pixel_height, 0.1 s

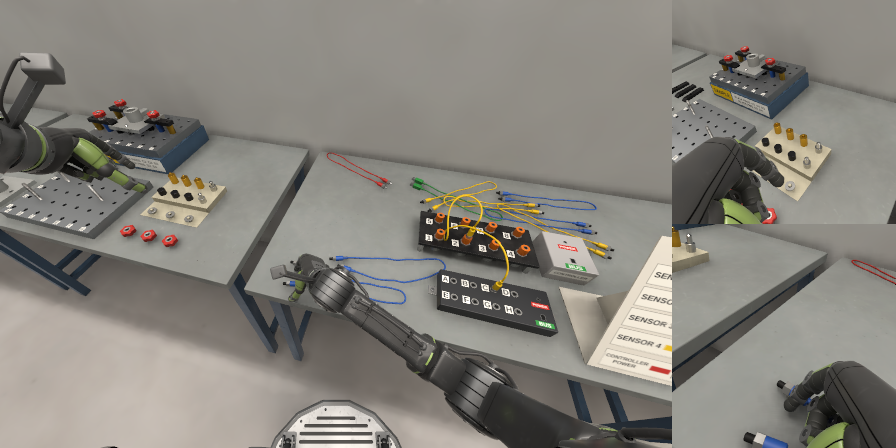R -106 599 334, -48 88 2, 5 0 100, 48, tips 15 4 124, 15 89 124, 7 44 74, -10 40 66, -21 39 59. L -361 282 370, 36 88 30, 64 0 -76, 48, tips 15 -4 124, 15 -90 125, 7 -44 75, -10 -40 66, -21 -39 59. Base. Head 0 48. Camera 619, 0 74 67, 100 0 0

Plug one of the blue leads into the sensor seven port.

R294282018500499500483t502512486i501488483m500500500r500500500l500500500 L132174336500500500499t500500500m500500500r500500500l501500500 B500500500 E500500
